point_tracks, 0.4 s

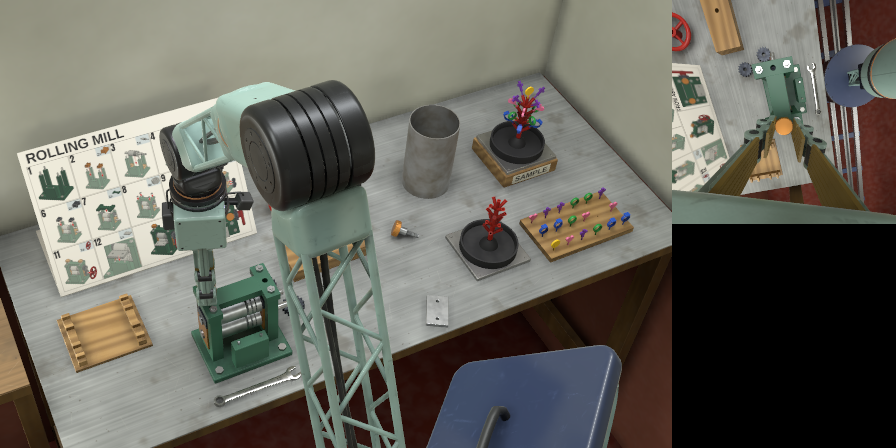R -230 109 1794, -4 67 74, 12 74 -66, 32. Base. Camera 1611, 4 -67 -74
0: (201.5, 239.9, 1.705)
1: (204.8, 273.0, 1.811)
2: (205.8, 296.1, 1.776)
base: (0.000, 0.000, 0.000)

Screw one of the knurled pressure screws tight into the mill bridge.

0: (201.6, 239.9, 1.705)
1: (212.6, 276.4, 1.806)
2: (198.0, 292.6, 1.781)
